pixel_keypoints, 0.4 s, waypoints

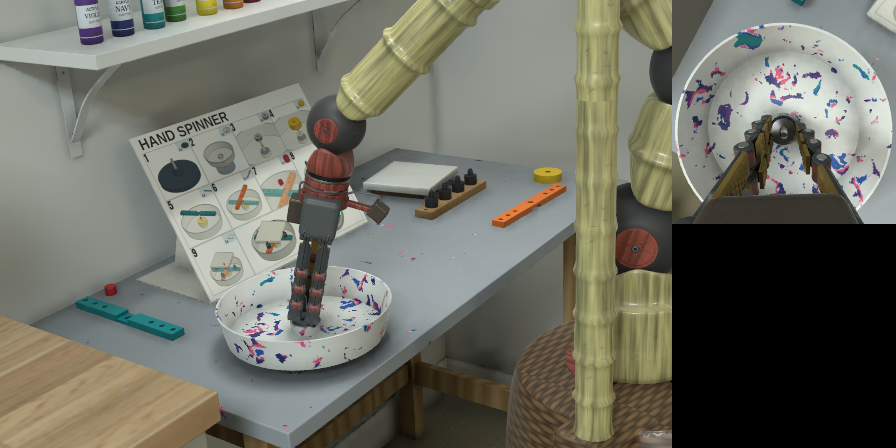R -43 116 1500, -16 91 38, 10 -37 93, 31. Base. Camera 703, -8 -93 -35

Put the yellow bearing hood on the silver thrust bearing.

R482506500467630497472603503 B500500500
